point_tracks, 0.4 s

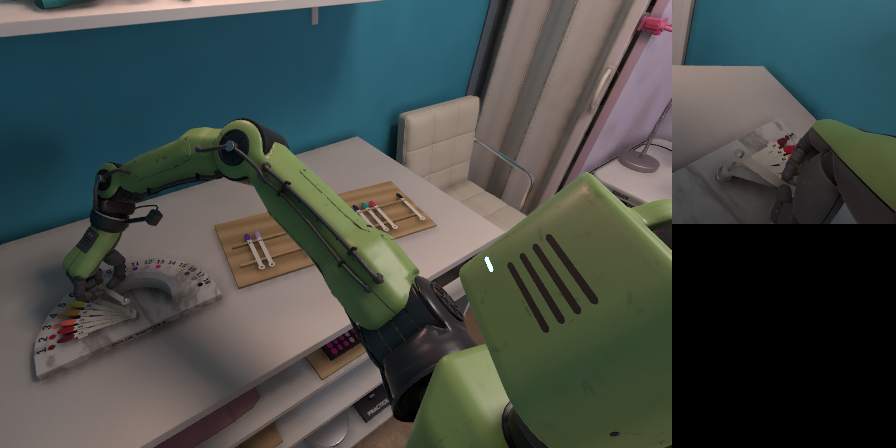R -447 133 753, -6 77 64, -58 49 -65, 0, tips 17 35 106, 19 56 108, 7 43 70, -10 40 63. Base. Camera 659, 4 -77 -64
0: (83.4, 246.6, 0.676)
1: (110.0, 288.5, 0.759)
2: (100.1, 294.7, 0.746)
3: (0.017, 0.035, 0.106)
4: (0.019, 0.056, 0.108)
5: (0.007, 0.043, 0.070)
6: (-0.010, 0.040, 0.063)
base: (0.000, 0.000, 0.000)

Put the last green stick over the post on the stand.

0: (86.1, 255.1, 0.688)
1: (112.9, 295.6, 0.771)
2: (102.7, 301.5, 0.758)
3: (0.018, 0.036, 0.105)
4: (0.019, 0.054, 0.107)
5: (0.007, 0.043, 0.071)
